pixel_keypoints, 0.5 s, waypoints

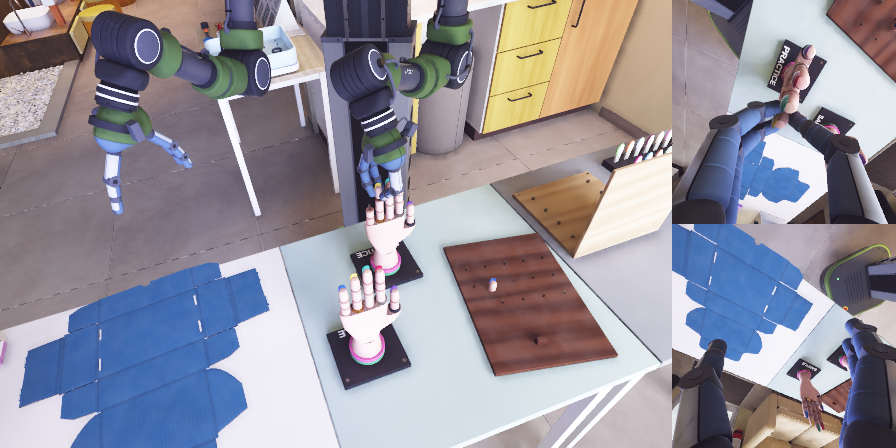R -333 -77 741, 9 70 71, 56 -63 54, 126, tips 0 -75 146, 12 74 147, -12 74 147. L 88 -66 817, 3 63 78, 61 61 -51, 5, tips 0 12 145, 12 -10 146, -12 -10 146. Base. Camera 792, -10 -70 -71

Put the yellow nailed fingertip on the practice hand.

R285349500 L546367486547447485537433490t500503500i500496500m500496500 B500500500
